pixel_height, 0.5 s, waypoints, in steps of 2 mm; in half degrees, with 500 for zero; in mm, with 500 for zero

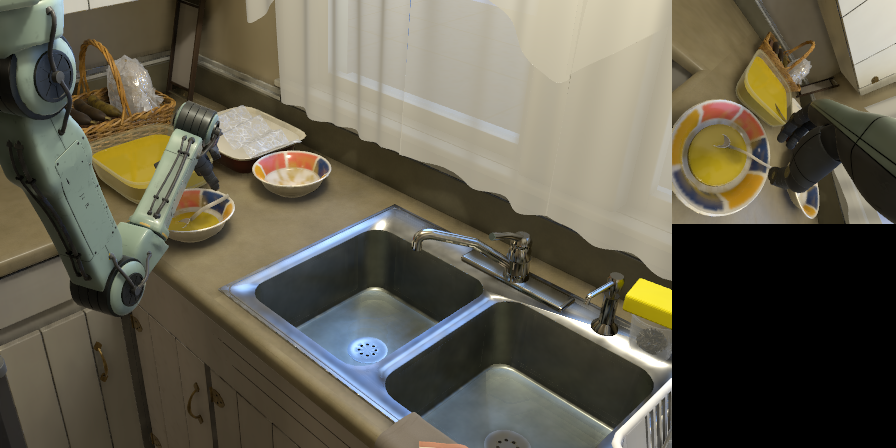R -276 756 1459, 24 92 31, -46 -17 87, 45, tips 20 24 148, 31 88 150, 8 88 150, -13 48 80. Camera 1803, 0 52 86, 100 -1 0

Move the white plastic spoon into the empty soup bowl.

R213190506500491497501t500500500i500500500r499500500
